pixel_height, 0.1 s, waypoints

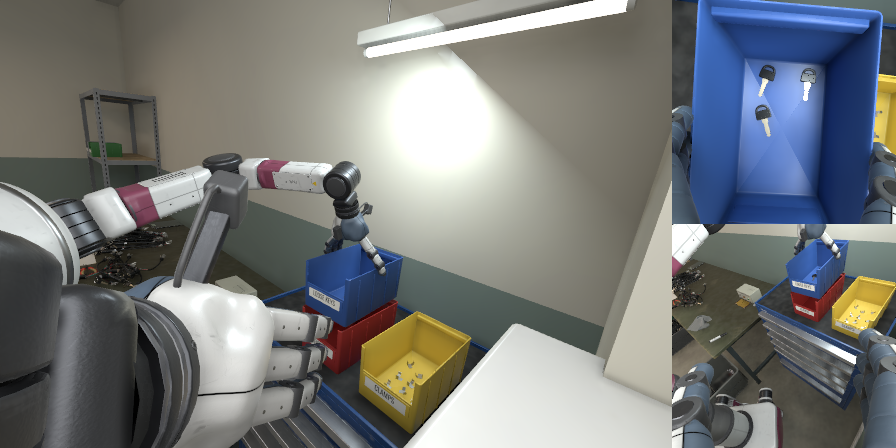R -76 160 218, -3 49 87, 99 13 -4, 126, tips 0 -75 145, 23 74 147, 0 74 147, -23 74 147. L 75 301 759, 24 94 25, 73 0 -68, 126, tips 0 82 141, 23 -82 141, 0 -84 141, -23 -85 139. Camera 553, 2 26 97, 100 -7 0

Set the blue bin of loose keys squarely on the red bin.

R228336393 L355263246500499500500t500468510i500518507m500521508r500513506
